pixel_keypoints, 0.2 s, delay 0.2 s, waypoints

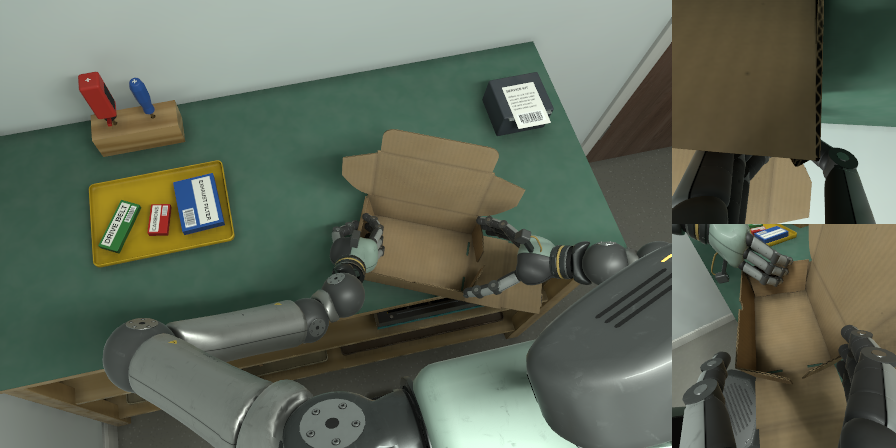R 282 67 1153, -76 0 65, 32 -87 37, 126, tips 0 -73 145, 23 72 147, 0 72 147, -23 72 147. L 53 8 1218, 18 -49 85, -98 -16 11, 8, tips 0 14 145, 23 -17 145, 0 -12 148, -23 -6 146. Base. Camera 2004, 0 -41 -91

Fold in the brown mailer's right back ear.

R699560511632604511648509509t500501500i500500500m500499500r500499500 L516551500520502500529505500t500493497i500500500m500507498r500504498 B500500500
